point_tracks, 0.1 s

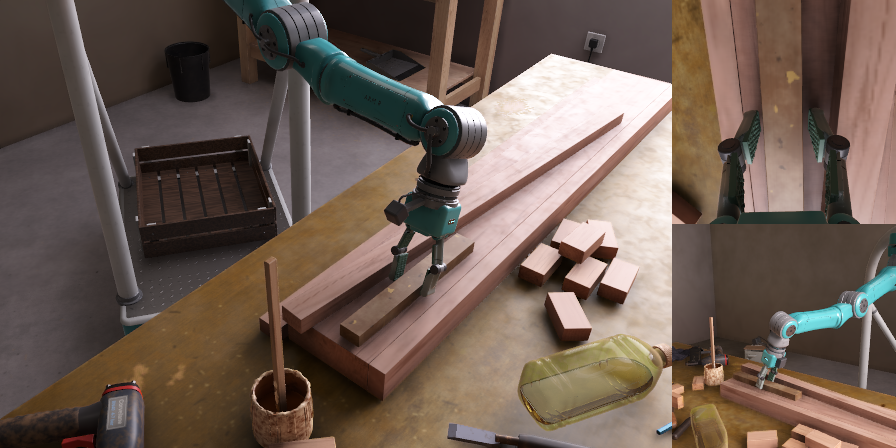R 119 85 971, -21 92 32, -74 -36 56, 47. Camera 708, 1 -81 -58
0: (431.9, 205.4, 0.933)
1: (429.7, 286.9, 0.953)
2: (394.5, 269.0, 0.990)

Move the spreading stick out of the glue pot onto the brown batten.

0: (432.6, 197.1, 0.925)
1: (430.5, 279.5, 0.945)
2: (394.9, 261.8, 0.982)
